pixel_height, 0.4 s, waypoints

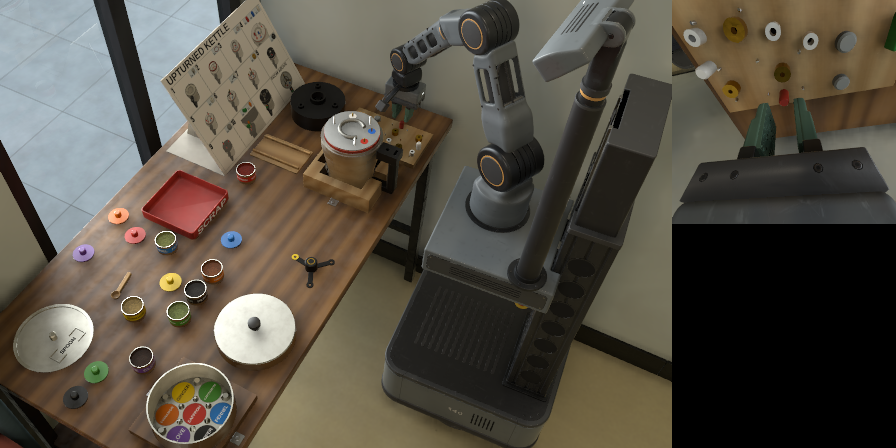R 185 1350 1467, 0 100 0, -87 0 49, 24. Base. Camera 1420, 0 78 62, 100 0 0

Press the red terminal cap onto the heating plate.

R401120042500501500500 B500500500
